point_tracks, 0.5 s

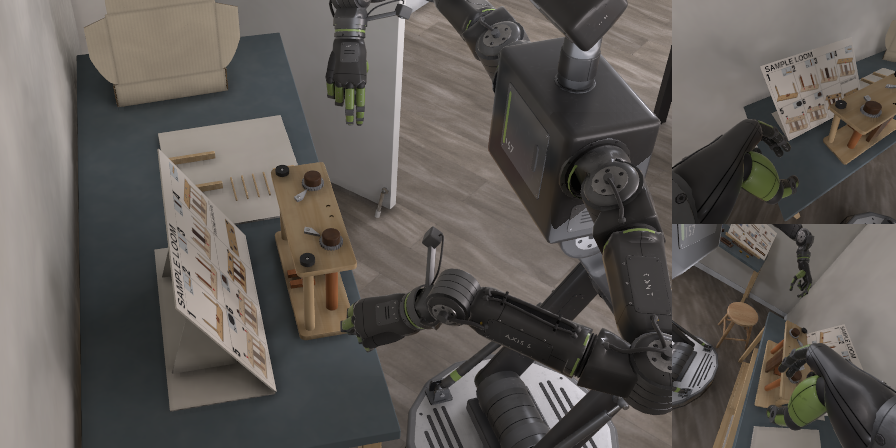R 39 -225 1885, 1 74 68, -7 67 -73, 51, tips 15 14 125, 24 79 125, 6 80 126, -10 41 66, -21 39 59. L 65 163 1564, 1 34 94, 100 -5 1, 36, tips 15 -21 124, 24 -73 126, 6 -72 125, -10 -40 66, -21 -39 59. Base. Camera 1410, 0 -73 -68
0: (355.1, 55.7, 1.804)
1: (355.8, 97.6, 1.911)
2: (353.9, 118.7, 1.860)
3: (0.015, 0.014, 0.125)
4: (0.024, 0.079, 0.125)
5: (0.006, 0.080, 0.126)
6: (-0.010, 0.041, 0.066)
7: (-0.021, 0.039, 0.059)
10: (377.3, 303.8, 1.451)
11: (392.1, 322.3, 1.565)
12: (357.6, 324.2, 1.564)
13: (0.015, -0.021, 0.124)
14: (0.024, -0.073, 0.126)
15: (0.006, -0.072, 0.125)
16: (-0.010, -0.040, 0.066)
17: (-0.021, -0.039, 0.059)
base: (0.000, 0.000, 0.000)

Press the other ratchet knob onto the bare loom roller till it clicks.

0: (355.2, 54.8, 1.804)
1: (356.2, 96.6, 1.911)
2: (354.3, 117.8, 1.860)
5: (0.006, 0.079, 0.126)
6: (-0.010, 0.041, 0.065)
10: (376.9, 303.9, 1.452)
11: (391.8, 322.4, 1.565)
12: (357.2, 324.3, 1.564)
13: (0.014, -0.021, 0.124)
15: (0.006, -0.073, 0.125)
16: (-0.010, -0.041, 0.065)
17: (-0.021, -0.039, 0.060)
